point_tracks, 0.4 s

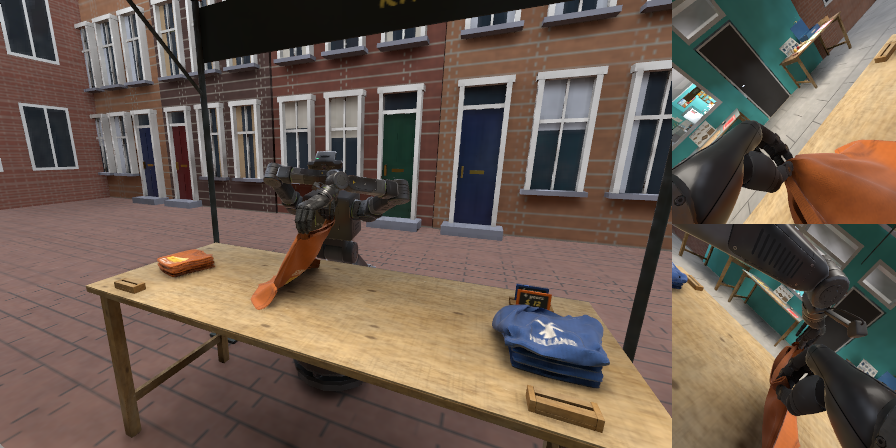R -21 -28 1298, -5 99 -12, -15 -13 -98, 0, tips 16 46 121, 21 59 126, 4 56 124, -12 53 121, -28 56 109. L -115 22 1097, -18 98 5, 72 9 69, 0, tips 17 -44 122, 22 -59 125, 4 -57 125, -12 -53 121, -27 -55 109. Base. Camera 545, 0 -98 -22
0: (331.6, 188.8, 1.313)
1: (330.5, 216.9, 1.308)
2: (329.7, 216.2, 1.289)
3: (0.016, 0.046, 0.121)
4: (0.021, 0.059, 0.126)
5: (0.004, 0.056, 0.124)
6: (-0.012, 0.053, 0.121)
7: (-0.028, 0.056, 0.109)
10: (308.6, 196.0, 1.091)
11: (305.1, 229.3, 1.104)
12: (300.7, 228.9, 1.090)
13: (0.017, -0.044, 0.122)
14: (0.022, -0.059, 0.125)
15: (0.004, -0.057, 0.125)
16: (-0.012, -0.053, 0.121)
17: (-0.027, -0.055, 0.109)
base: (0.000, 0.000, 0.000)

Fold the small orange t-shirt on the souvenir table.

0: (335.9, 174.4, 1.292)
1: (335.1, 202.4, 1.277)
2: (334.7, 201.0, 1.257)
3: (0.018, 0.059, 0.115)
4: (0.020, 0.045, 0.120)
5: (0.004, 0.056, 0.123)
6: (-0.012, 0.054, 0.122)
10: (315.0, 178.2, 1.064)
11: (309.4, 212.3, 1.072)
12: (304.9, 211.3, 1.058)
13: (0.017, -0.059, 0.115)
14: (0.020, -0.045, 0.120)
15: (0.004, -0.053, 0.123)
16: (-0.012, -0.054, 0.121)
17: (-0.027, -0.056, 0.109)
